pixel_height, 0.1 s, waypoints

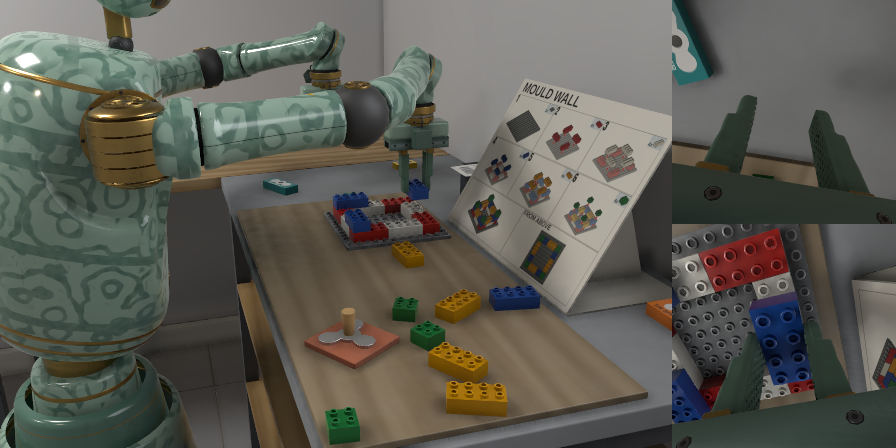R 137 376 1240, 0 100 -1, 98 1 19, 30. L -28 347 1522, 1 100 -1, 97 -1 22, 41. Base. Camera 459, -1 34 94, 100 3 0

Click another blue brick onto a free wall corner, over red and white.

R407185069501497500471 L328138112501500501500 B500500500
